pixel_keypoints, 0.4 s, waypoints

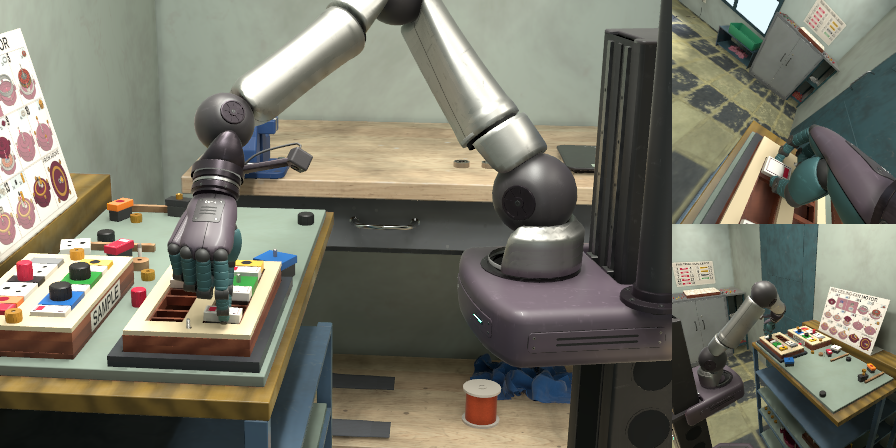R -142 102 1303, 0 96 28, -13 28 -95, 8, tips 18 30 124, 24 62 125, 6 45 63, -10 43 56, -22 42 51. Base. Camera 547, 0 -96 -29

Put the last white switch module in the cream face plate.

R382480500388615501382629498t501498500i502502500m500500500r500499500l500500500 B500500500
